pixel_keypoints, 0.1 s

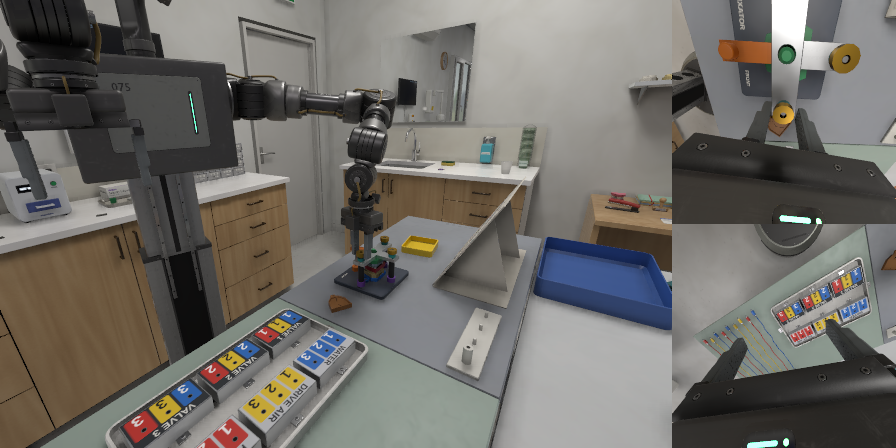R -340 -58 428, 3 94 33, 80 -22 55, 110. L 70 77 829, 3 94 33, 69 22 -69, 34. Camera 465, -3 -94 -33

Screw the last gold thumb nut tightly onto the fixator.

R234300500 L524478500534541514515539486
